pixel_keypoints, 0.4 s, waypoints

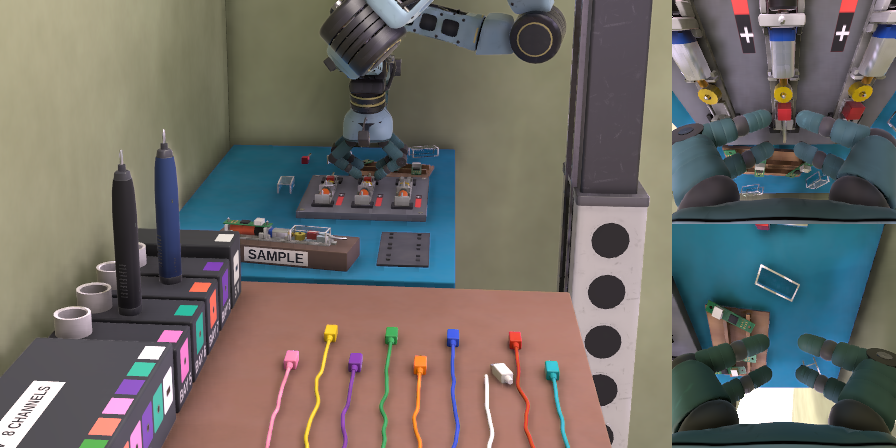R 68 -191 2121, 0 95 30, 9 -30 95, 24, tips 19 -20 109, 19 20 109, -19 19 109, -19 -20 109. L 57 -80 1945, 3 87 49, -99 -3 12, 21, tips 18 18 109, 19 -19 109, -19 -18 109, -19 18 109. Base. Camera 526, 0 -95 -30

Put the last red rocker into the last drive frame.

R535254500534352499535345501t500500500i500500500m500500500r500501500 L531300494522396494542397494t500501500i500500500m500500500r500500500
